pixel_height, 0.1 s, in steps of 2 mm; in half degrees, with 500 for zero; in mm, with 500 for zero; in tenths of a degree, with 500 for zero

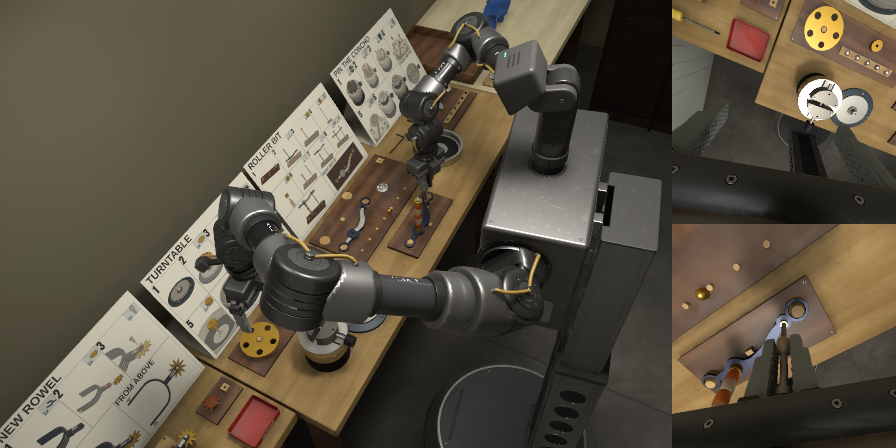R 117 1308 1271, 0 100 0, 77 0 64, 14. L -282 1031 700, 0 100 0, 36 0 93, 110. Base. Camera 2261, -9 75 66, 99 12 0

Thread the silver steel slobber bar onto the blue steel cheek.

R425184476500562500487 L258302615 B500500500
